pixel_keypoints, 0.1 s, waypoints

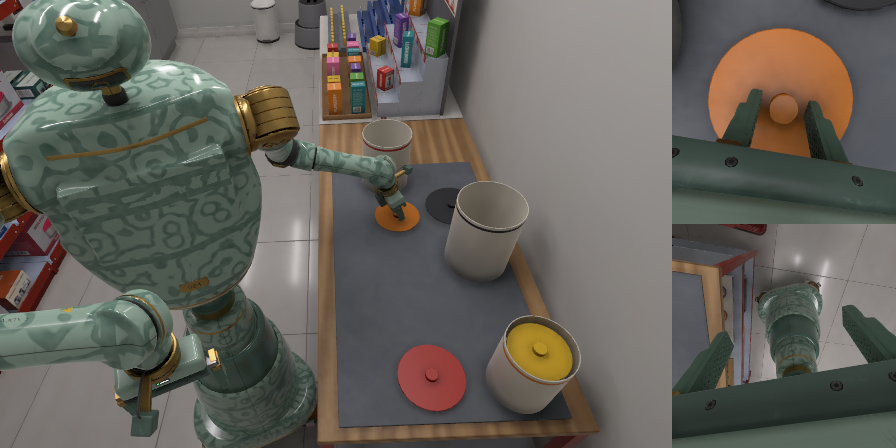R -234 266 635, 4 69 73, -92 31 -25, 110. L 201 -40 1343, 35 55 76, 37 67 -65, 44. Base. Camera 982, -4 -69 -72

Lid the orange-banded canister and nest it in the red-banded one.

R322704501 L551447499562483510559477489 B500500500
